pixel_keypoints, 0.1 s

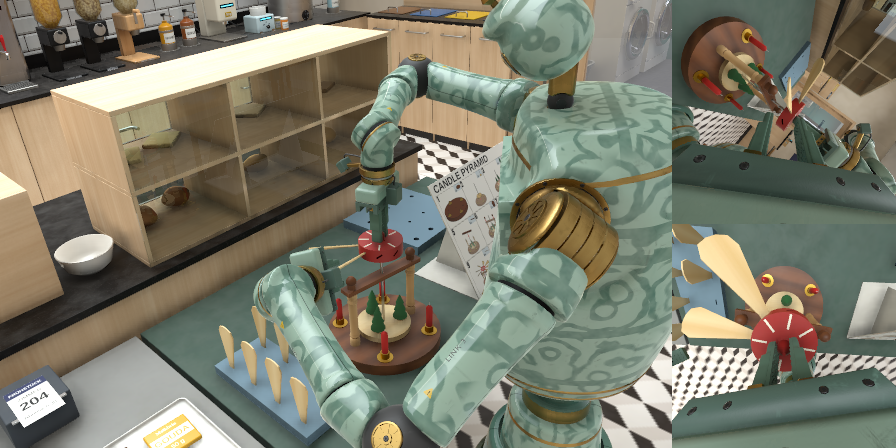R 89 19 1179, 7 88 47, 47 -45 76, 17. L -2 93 1069, 37 -6 93, -23 -97 3, 30. Base. Camera 853, -7 -88 -48

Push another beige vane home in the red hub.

R540432500541516505544509494 L472594482493566487496607486 B500500500
